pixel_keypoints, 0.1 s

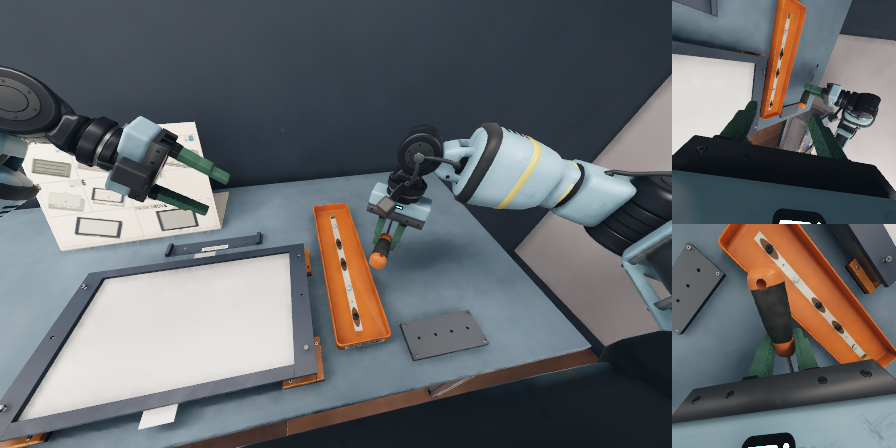R 108 38 500, -15 78 61, -92 -34 21, 27. L -215 -53 384, 72 39 57, 67 -61 -43, 72. Base. Head -10 45. Camera 494, 0 -71 -70

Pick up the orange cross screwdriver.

R548447496529522483522513478 L286392499387424500363478500 B500500500
